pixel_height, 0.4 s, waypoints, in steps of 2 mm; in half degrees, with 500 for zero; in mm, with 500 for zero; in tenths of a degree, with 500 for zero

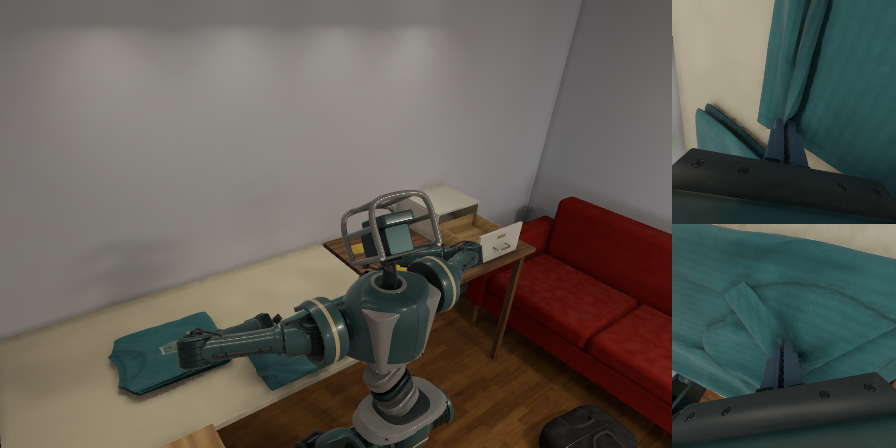R 194 1129 1482, -28 95 -15, 42 26 87, 3. L -253 1138 1243, -33 82 48, 47 58 -67, 3. Base. Camera 1944, 2 46 89, 100 -5 0

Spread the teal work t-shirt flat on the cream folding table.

R371305408500500500497 L249344404500500500499 B500500500
